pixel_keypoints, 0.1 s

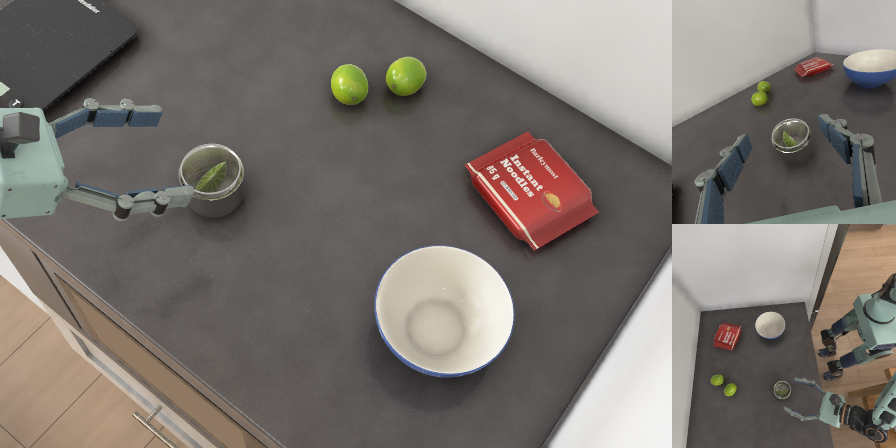R -191 -75 886, 81 -10 58, 40 82 -42, 100. Camera 857, 5 -48 -87

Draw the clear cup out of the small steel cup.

R226407508318337507352464508
